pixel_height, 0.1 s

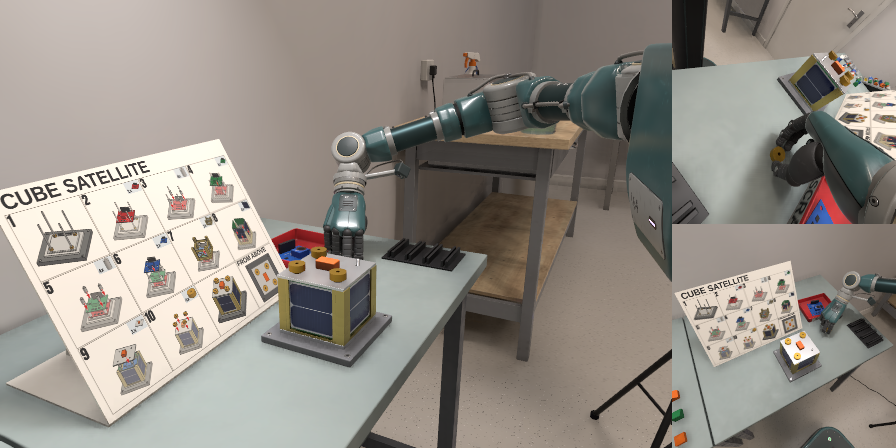R 31 399 962, -1 100 0, -11 0 -99, 23, tips 15 28 124, 24 66 125, 6 66 125, -10 40 66, -21 39 60. Base. Camera 420, 0 31 95, 100 1 0

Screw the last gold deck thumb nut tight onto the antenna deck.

R353268015500500500492t500504500i500496500m500495500r500500500l500501499 B500500500
